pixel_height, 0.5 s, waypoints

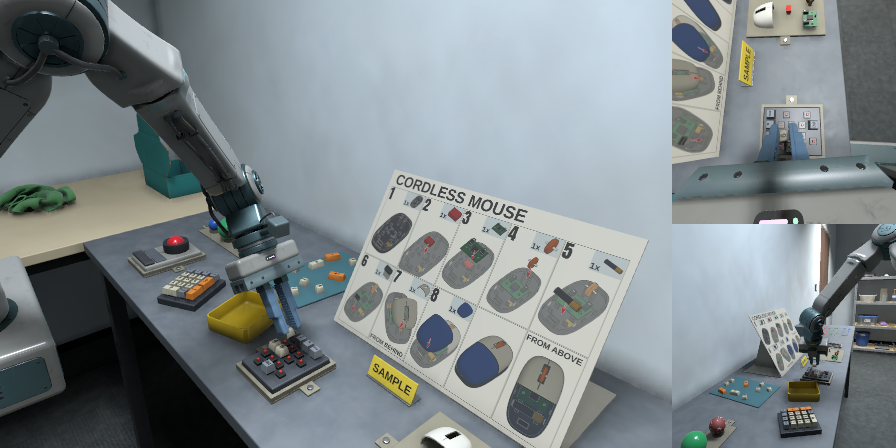R -78 427 635, 36 87 -35, -70 0 -71, 14. Camera 505, 0 38 93, 100 1 0

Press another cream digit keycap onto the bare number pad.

R288340061500510500499
